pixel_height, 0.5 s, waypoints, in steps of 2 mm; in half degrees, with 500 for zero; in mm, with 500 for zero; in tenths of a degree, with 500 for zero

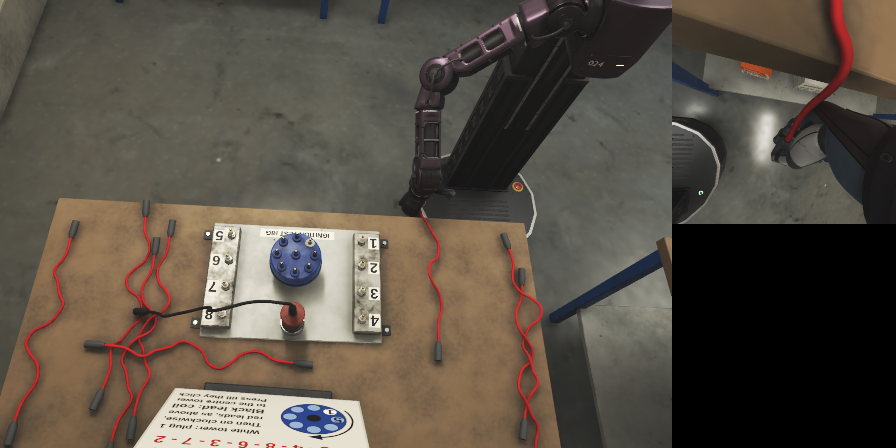R 361 1328 725, 32 79 52, -47 61 -64, 10, tips 10 28 105, 18 48 107, 2 52 108, -8 33 56, -18 33 50. Base. Camera 2069, 7 90 44, 100 -8 0

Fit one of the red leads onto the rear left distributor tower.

R423190414493500501490t501519493i499491497m502489495r500500499l500500500 B500500500
